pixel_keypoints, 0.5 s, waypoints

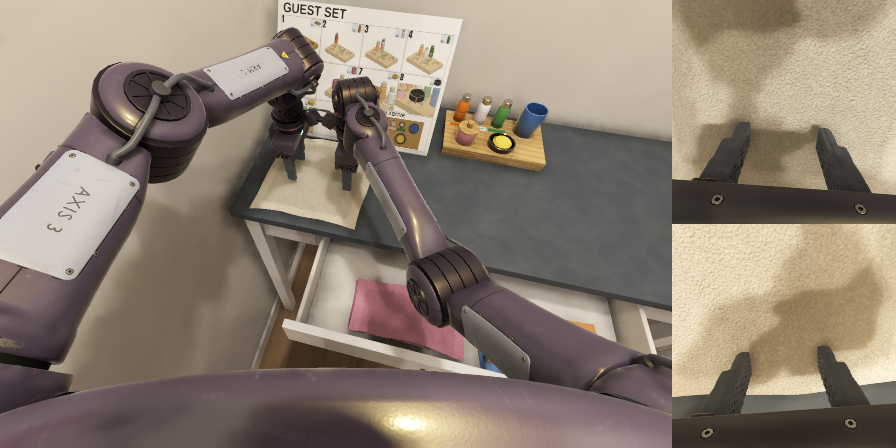R 34 -116 733, 1 54 84, 25 -82 52, 56. L -96 -143 749, 0 53 85, -25 82 -52, 56. Base. Head 0 57. Camera 1389, 0 -54 -84

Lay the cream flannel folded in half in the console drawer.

R511371511 L452354517 B500500500 E500500
